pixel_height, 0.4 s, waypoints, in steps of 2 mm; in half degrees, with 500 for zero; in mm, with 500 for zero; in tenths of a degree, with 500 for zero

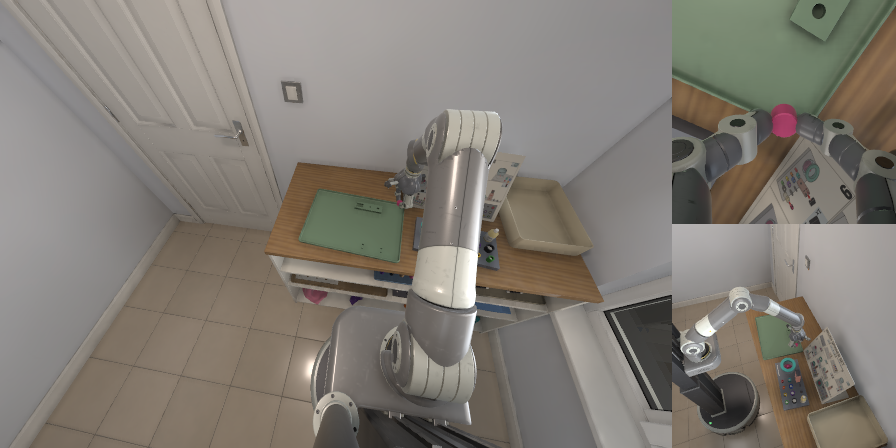R 290 777 651, -1 100 4, -21 -4 98, 16, tips 0 -21 175, 30 107 170, 0 19 177, -30 104 173. Base. Camera 1723, 0 83 56, 100 0 0

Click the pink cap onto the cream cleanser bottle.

R413189517499502500485t500522491i500490505m500467483r500504497 B500500500
